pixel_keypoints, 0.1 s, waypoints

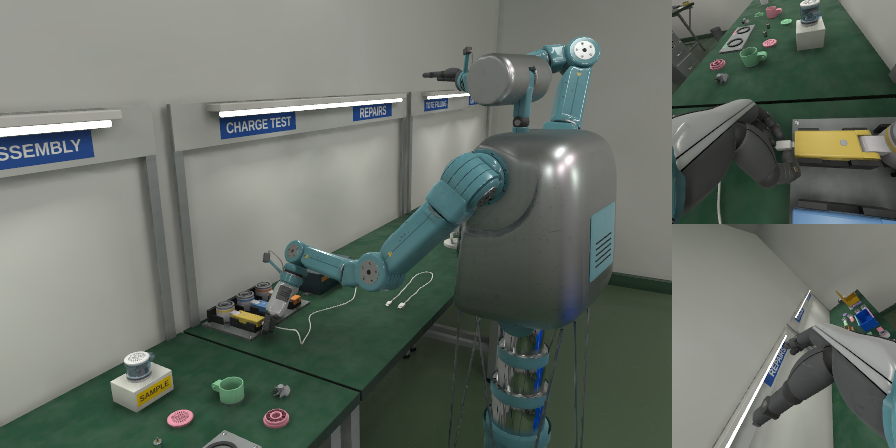R 316 -480 1626, -83 -17 53, 56 -23 80, 96, tips 15 -12 123, 21 106 124, 4 106 125. L -194 283 1386, -38 79 48, 8 -49 87, 11, tips 17 -29 106, 17 -66 108, 6 -43 74. Base. Camera 656, -2 -96 -26

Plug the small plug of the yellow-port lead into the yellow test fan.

R632278500589277500603278500 L444605500431645502428659497t502502501i500501500m500500501 B500500500
